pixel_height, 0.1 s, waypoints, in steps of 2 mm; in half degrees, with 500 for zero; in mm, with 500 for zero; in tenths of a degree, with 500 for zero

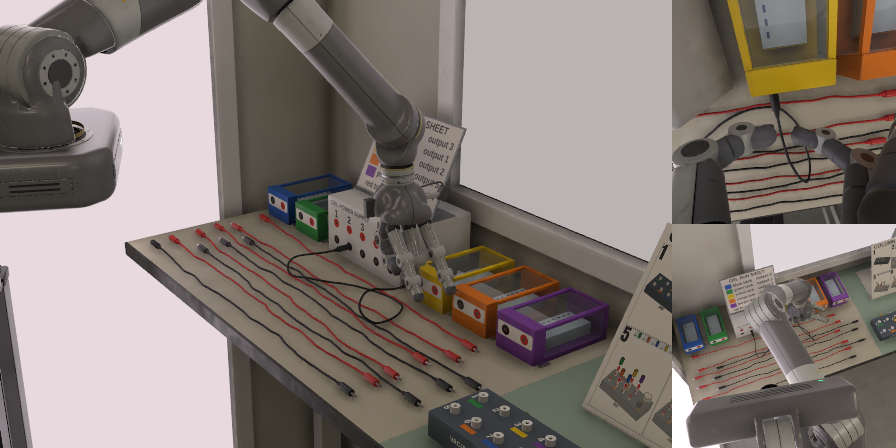R 107 743 1645, 4 100 -6, 39 -7 -92, 15, tips 0 -20 158, 30 125 157, 0 18 161, -30 125 157. Base. Camera 1590, -1 36 93, 100 1 0

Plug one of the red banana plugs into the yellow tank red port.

R400277429501530501501t500500500i500500500m500501500r500500500 B500500500
